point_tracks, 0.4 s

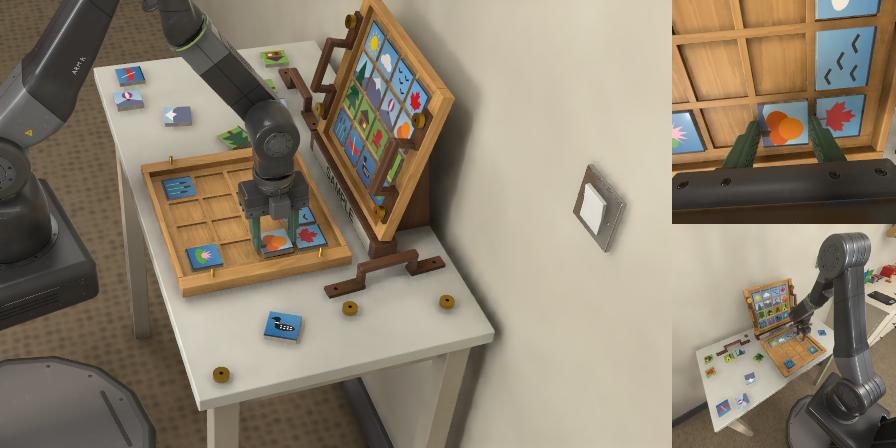R -107 23 1701, -3 76 65, 94 -20 28, 53. Base. Camera 2019, 8 -74 -67
0: (272.6, 182.3, 1.623)
1: (253.2, 240.8, 1.691)
2: (293.4, 232.1, 1.712)
base: (0.000, 0.000, 0.000)

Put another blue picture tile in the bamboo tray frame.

0: (275.4, 184.1, 1.622)
1: (256.3, 240.6, 1.693)
2: (291.0, 233.9, 1.711)
